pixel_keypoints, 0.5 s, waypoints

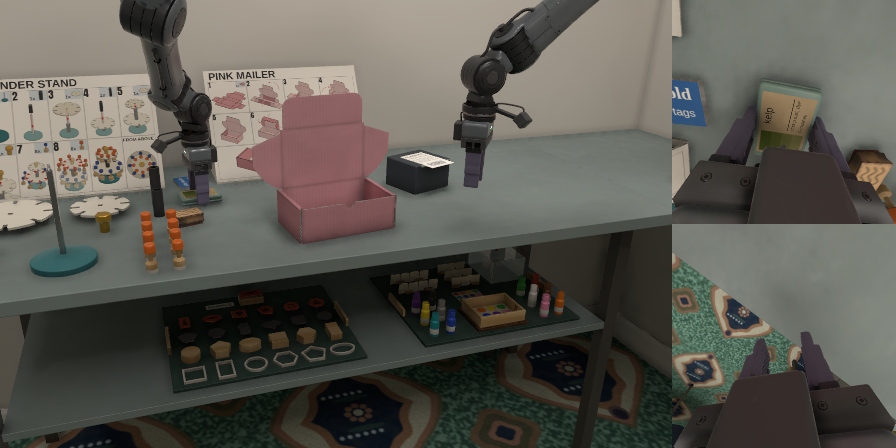R 282 -95 1298, -1 93 38, 35 -35 87, 40. L -325 -71 1505, 0 93 38, 41 35 -84, 63. Base. Camera 522, 1 -93 -38

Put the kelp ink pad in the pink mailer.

R641344500 L357339483365421485358408482 B500500500
